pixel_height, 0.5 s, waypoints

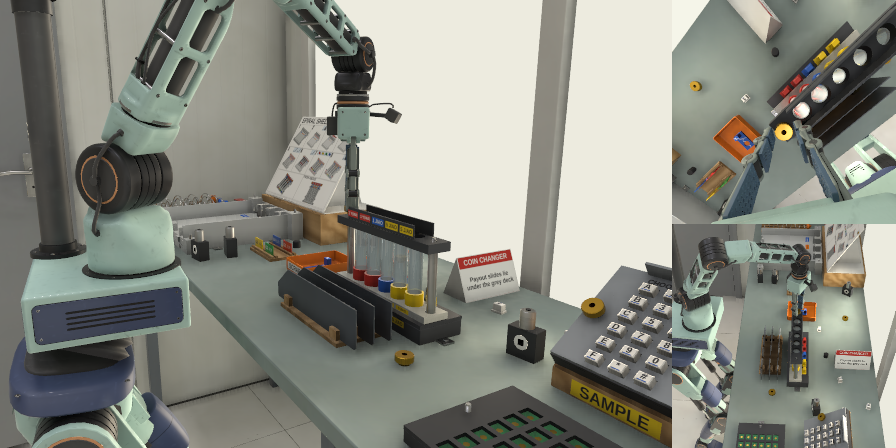R 33 179 1068, 0 100 0, 2 0 -100, 35. Base. Camera 383, 0 21 98, 100 0 0

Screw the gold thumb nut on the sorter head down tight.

R351198204500500500465 B500500500
